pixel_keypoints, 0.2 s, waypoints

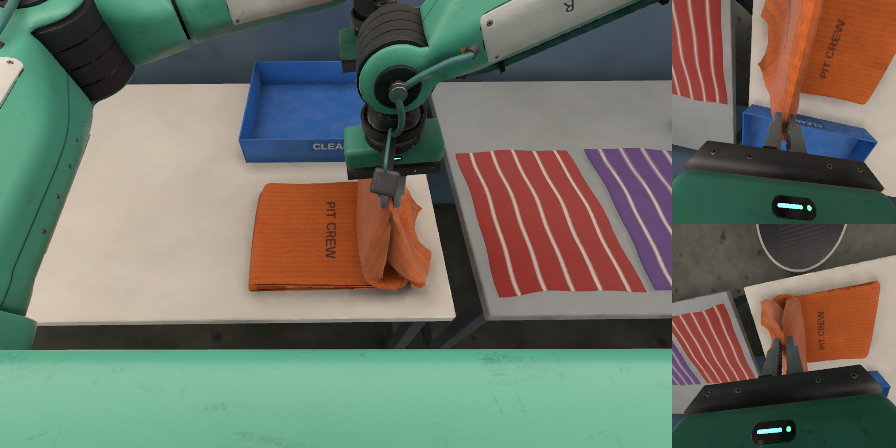R 79 -38 470, 12 54 84, -99 7 10, 7. L 75 -228 590, 13 53 84, -99 8 10, 8. Base. Head 0 57. Camera 669, 0 -54 -84

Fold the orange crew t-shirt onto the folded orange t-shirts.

R531385547543471537522473537 L521233535519328529531326531 B500500500
